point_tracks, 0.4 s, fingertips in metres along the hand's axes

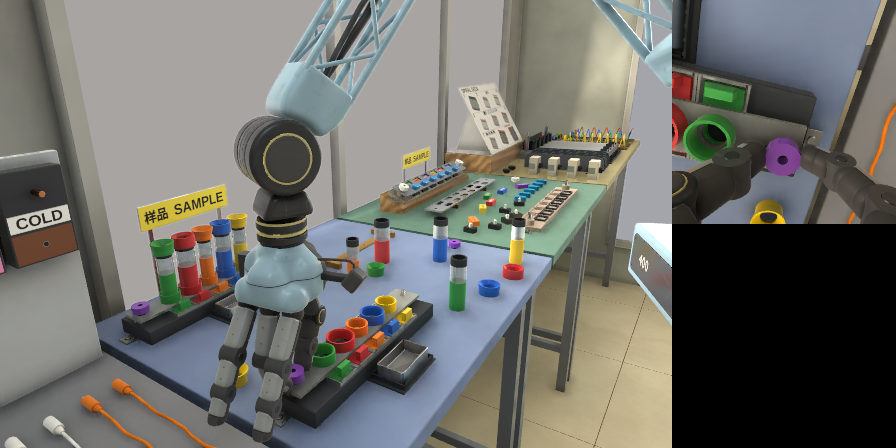R -57 186 616, 4 95 30, -44 29 -85, 23, tips 0 -25 175, 30 112 168, 0 21 178, -30 111 168. Base. Camera 426, -4 -95 -31
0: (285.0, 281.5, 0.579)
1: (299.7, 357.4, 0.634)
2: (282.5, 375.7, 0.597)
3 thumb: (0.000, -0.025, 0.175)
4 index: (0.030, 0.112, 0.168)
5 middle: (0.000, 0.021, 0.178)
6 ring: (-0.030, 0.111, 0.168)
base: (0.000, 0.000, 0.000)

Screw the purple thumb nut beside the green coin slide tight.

0: (285.8, 281.8, 0.579)
1: (303.6, 364.4, 0.619)
2: (281.7, 368.6, 0.612)
3 thumb: (0.000, -0.010, 0.170)
4 index: (0.030, 0.101, 0.174)
5 middle: (0.000, -0.002, 0.169)
6 ring: (-0.030, 0.099, 0.175)
